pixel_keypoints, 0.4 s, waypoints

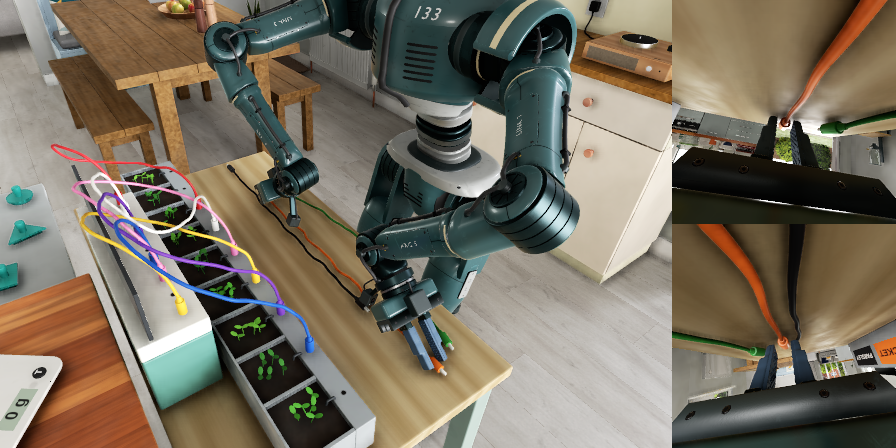R -165 -75 1165, -44 12 89, -83 34 -45, 20. L 161 223 789, 43 90 -11, 83 -34 44, 20. Base. Camera 673, 0 -79 -61

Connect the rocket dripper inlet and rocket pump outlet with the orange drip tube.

R450442505438454500430458508 L563601500599695496590703507 B500500500
